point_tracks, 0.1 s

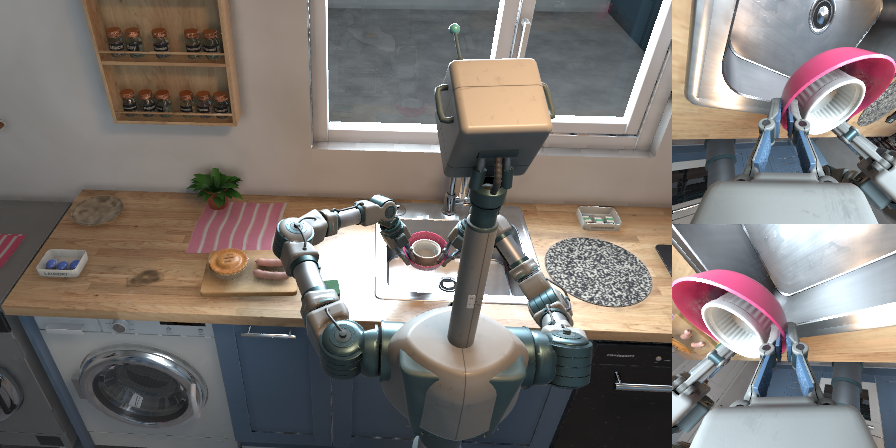R 331 110 1775, -41 67 62, 78 61 -14, 4. L 223 106 1781, 42 69 59, 83 -56 7, 6. Base. Camera 1287, 0 -78 -62
0: (464.2, 233.2, 1.701)
1: (439.7, 256.5, 1.777)
2: (446.1, 261.4, 1.773)
10: (393.3, 230.9, 1.710)
11: (410.8, 255.1, 1.782)
12: (403.9, 259.9, 1.780)
base: (0.000, 0.000, 0.000)

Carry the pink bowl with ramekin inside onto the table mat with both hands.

0: (463.6, 229.9, 1.708)
1: (439.9, 256.8, 1.772)
2: (445.2, 260.7, 1.768)
10: (392.6, 227.4, 1.716)
11: (409.4, 255.6, 1.776)
12: (404.2, 259.1, 1.773)
